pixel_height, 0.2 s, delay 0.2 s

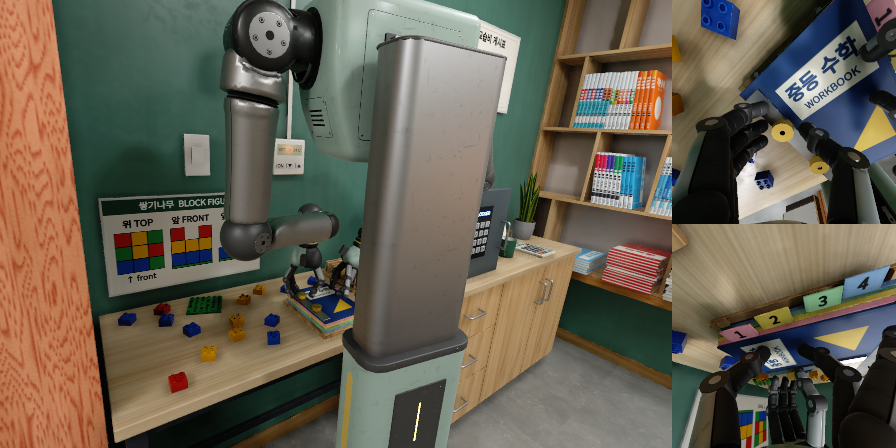R 32 476 1000, -47 85 -24, 39 -4 -92, 31, tips 0 -25 145, 23 103 129, 0 24 147, -23 103 129. L -66 468 948, -4 100 0, 99 4 -16, 35, tips 0 26 145, 23 -25 147, 0 -26 146, -23 -26 147. Base. Camera 534, 2 26 97, 100 -7 0

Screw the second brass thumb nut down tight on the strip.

R335288053499500499503t500497501i500500500m500500500 L300290066499390501501t500500500i500500500m500500500r500500500 B500500500
